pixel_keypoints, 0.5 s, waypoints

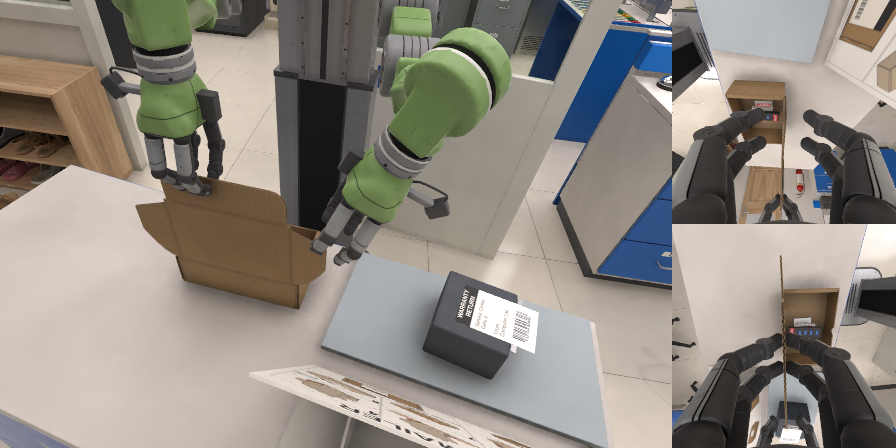R -191 -57 530, -5 72 69, 25 -66 71, 0, tips 18 -6 146, 18 7 146, -18 7 146, -18 -6 146. L -1 16 534, -45 58 68, -24 66 -72, 42, tips 18 29 147, 18 -29 147, -18 -29 147, -18 29 146. Base. Camera 573, 6 -73 -68

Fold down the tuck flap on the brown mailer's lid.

R354302553357441502366430514t500516492i500478488m500479488r500520489 L544429501493540500503494500i500500500m500500500r500499500 B500500500
